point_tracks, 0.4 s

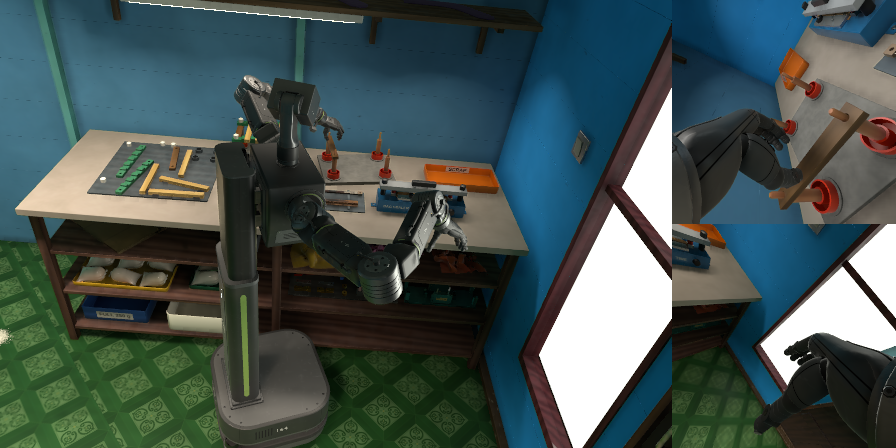R 318 67 1483, -8 80 59, 94 -13 31, 81, tips 13 -10 103, 18 89 104, 3 90 105, -11 90 102, -24 88 86. L -13 -377 2210, 0 55 83, -99 10 -6, 36, tips 13 -15 104, 18 -64 106, 3 -63 105, -10 -63 102, -23 -65 92. Base. Camera 1184, 8 -80 -59
0: (452.2, 212.5, 1.412)
1: (428.0, 248.2, 1.467)
2: (458.0, 243.3, 1.498)
3: (0.013, -0.010, 0.103)
4: (0.018, 0.089, 0.104)
5: (0.003, 0.090, 0.105)
6: (-0.011, 0.090, 0.102)
7: (-0.024, 0.088, 0.086)
10: (331.9, 117.1, 2.110)
11: (325.7, 137.6, 2.208)
12: (338.4, 136.4, 2.212)
13: (0.013, -0.015, 0.104)
14: (0.018, -0.064, 0.106)
15: (0.003, -0.063, 0.105)
16: (-0.010, -0.063, 0.102)
17: (-0.023, -0.065, 0.092)
base: (0.000, 0.000, 0.000)

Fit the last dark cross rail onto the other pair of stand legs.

0: (452.1, 212.5, 1.412)
1: (427.9, 248.1, 1.467)
2: (458.0, 243.3, 1.498)
10: (332.2, 112.4, 2.097)
11: (326.1, 133.2, 2.196)
12: (338.7, 132.1, 2.199)
13: (0.013, -0.014, 0.104)
14: (0.018, -0.063, 0.106)
16: (-0.010, -0.064, 0.102)
17: (-0.023, -0.066, 0.091)
